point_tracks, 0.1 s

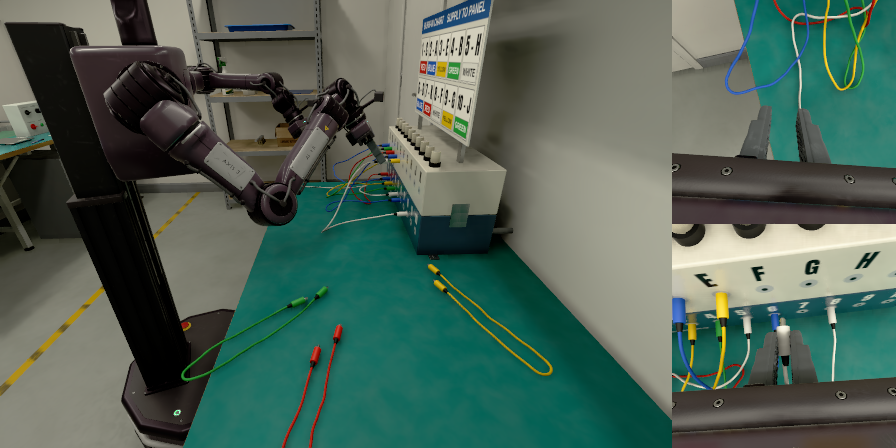R 128 -189 926, 59 73 35, -3 45 -89, 11. L -75 -281 1223, 56 80 21, -32 44 -84, 23. Base. Camera 449, -2 -89 -46
0: (356.1, 122.1, 0.884)
1: (379.1, 155.7, 0.940)
2: (380.1, 158.6, 0.913)
10: (296.6, 121.3, 1.197)
11: (313.0, 150.2, 1.204)
12: (317.2, 147.3, 1.241)
base: (0.000, 0.000, 0.000)

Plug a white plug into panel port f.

0: (360.7, 125.2, 0.900)
1: (383.0, 158.3, 0.954)
2: (384.0, 160.2, 0.936)
10: (296.6, 121.3, 1.197)
11: (313.0, 150.2, 1.204)
12: (317.3, 147.3, 1.240)
